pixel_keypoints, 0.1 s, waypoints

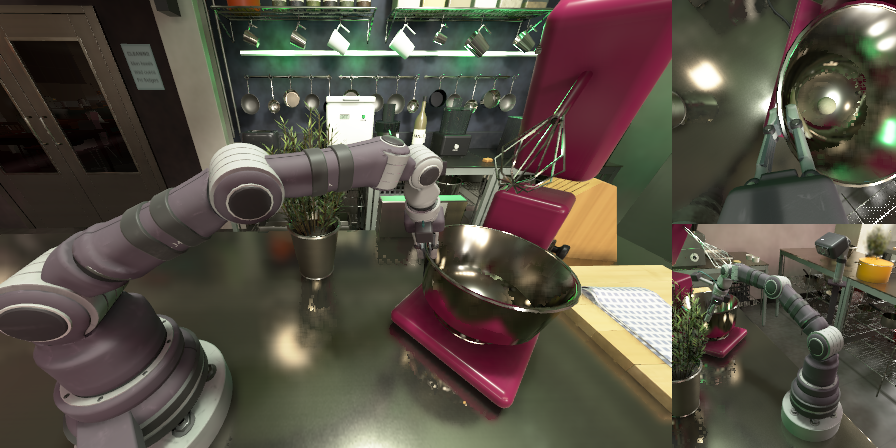R 162 47 400, 34 61 71, 92 -5 -40, 7. Camera 411, 0 -86 -51

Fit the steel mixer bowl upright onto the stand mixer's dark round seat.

R584471504571538519608537483
